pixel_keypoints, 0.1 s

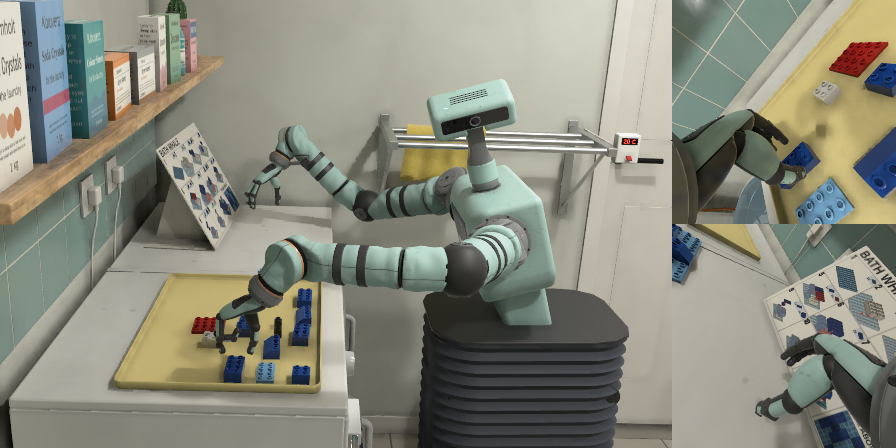R -204 -59 2187, -3 95 30, -85 13 -51, 64, tips 13 1 104, 18 78 105, 3 78 105. L -180 223 1373, -3 95 30, 100 3 2, 24, tips 13 -14 105, 13 -64 106, 5 -37 62. Base. Camera 1527, 4 -95 -30

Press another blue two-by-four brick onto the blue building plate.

R429407500442465501414470499t499500500i500500500m500500500 L400591500t500501500i500500499m500500499 B500500500
